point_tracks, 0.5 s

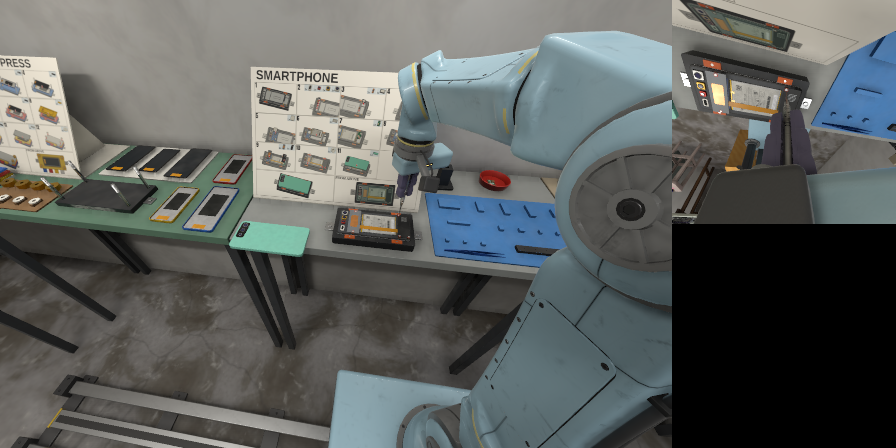R 139 -70 520, 1 69 72, 95 -22 21, 7. Base. Head 8 46. Camera 426, 0 -70 -72
0: (415.2, 134.8, 0.433)
1: (396.3, 190.7, 0.517)
2: (407.9, 188.2, 0.523)
base: (0.000, 0.000, 0.000)
head: (0.141, 0.802)

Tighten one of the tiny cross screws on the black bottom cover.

0: (416.9, 135.4, 0.432)
1: (403.1, 193.3, 0.512)
2: (404.0, 187.3, 0.525)
